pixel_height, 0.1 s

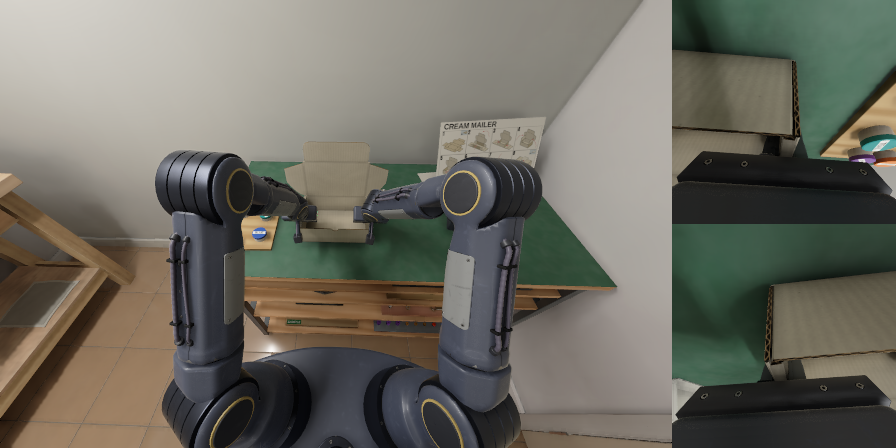R 115 622 544, 2 86 51, -100 0 4, 9. L -116 622 551, 2 86 52, -100 0 4, 9. Base. Camera 655, 0 76 65, 100 0 0

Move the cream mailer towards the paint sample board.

R365220025500501500491 L303218025500501500491 B500500500
